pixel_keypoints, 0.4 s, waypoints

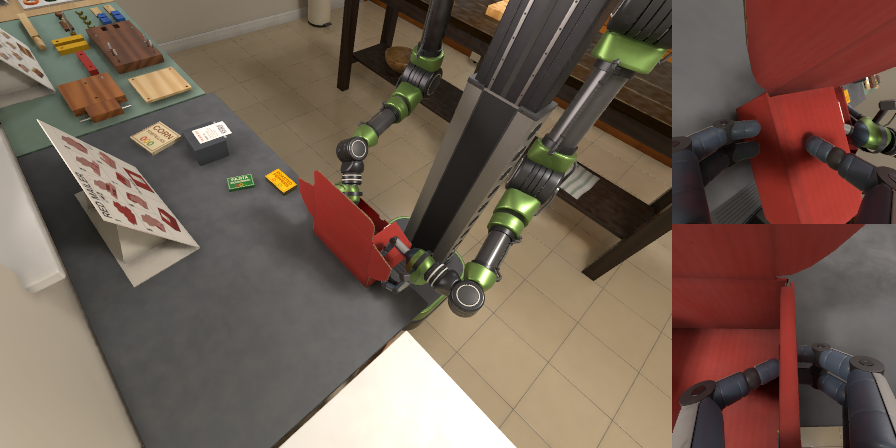R -33 -5 1056, -58 74 34, -68 -67 30, 4, tips 0 -10 128, 12 12 131, -12 10 130. L 120 109 915, -76 3 65, -12 -99 -10, 43, tips 0 29 128, 12 -31 130, -12 -31 130. Base. Camera 864, 8 -59 -80

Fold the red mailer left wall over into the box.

R511453507490500506487495503t500511493i500490495m500492496 L575537522535539523543575505t500504501i500500500m500500500 B500500500
